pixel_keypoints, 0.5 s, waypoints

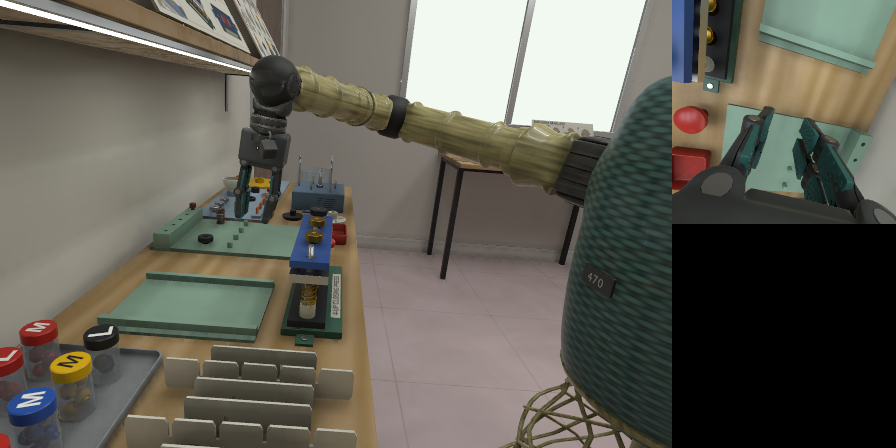R -152 -29 764, -20 94 29, -98 -21 0, 37. Base. Camera 315, 7 -95 -30

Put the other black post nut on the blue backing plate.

R376401558388492558360487557 B500500500
